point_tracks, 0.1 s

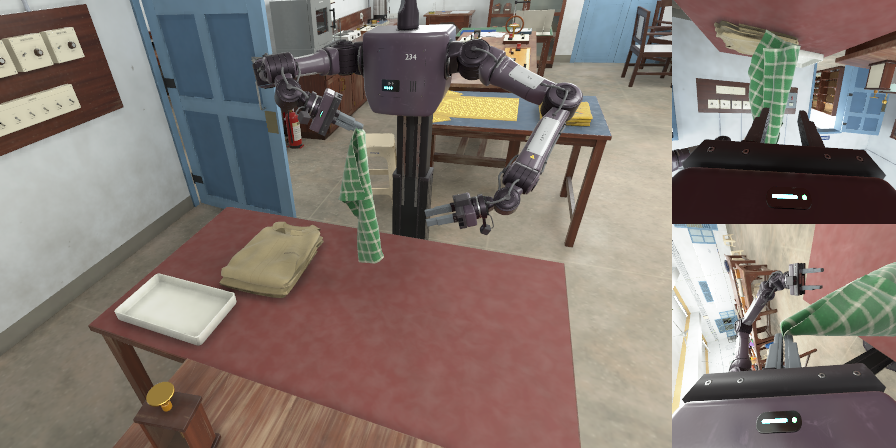R 60 -265 1097, 91 39 16, -41 74 54, 2. L 272 -19 1155, -94 21 27, -12 56 -82, 40. Base. Camera 932, -7 -83 -55
0: (316.9, 107.5, 1.078)
1: (358.7, 122.9, 1.091)
2: (355.1, 130.0, 1.103)
10: (472.0, 207.3, 1.122)
11: (429.9, 222.1, 1.130)
12: (428.4, 210.8, 1.179)
base: (0.000, 0.000, 0.000)

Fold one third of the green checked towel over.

0: (316.6, 106.7, 1.083)
1: (357.9, 123.1, 1.089)
2: (354.7, 129.4, 1.101)
10: (471.7, 208.7, 1.131)
11: (430.2, 223.7, 1.137)
12: (428.3, 212.4, 1.187)
